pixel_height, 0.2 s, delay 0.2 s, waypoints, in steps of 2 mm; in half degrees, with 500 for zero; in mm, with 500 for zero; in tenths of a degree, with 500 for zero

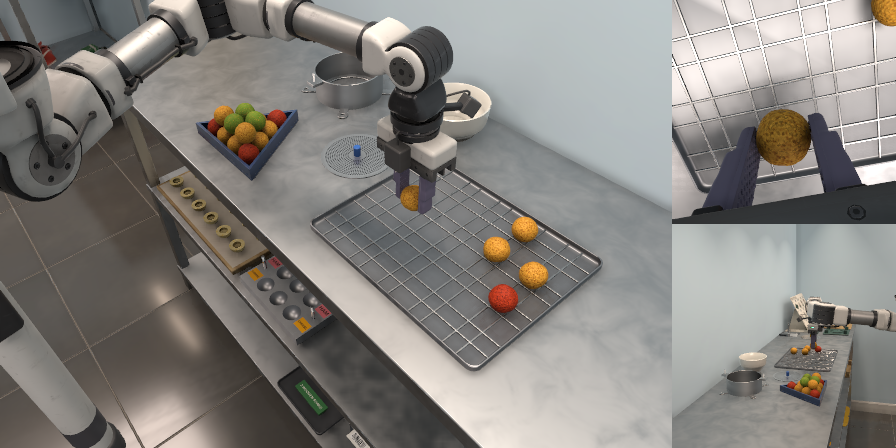R 84 557 633, 1 100 1, 62 0 -78, 38. Base. Camera 1495, -4 69 72, 100 6 0

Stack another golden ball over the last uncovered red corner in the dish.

R370160474500500501496 B499501500
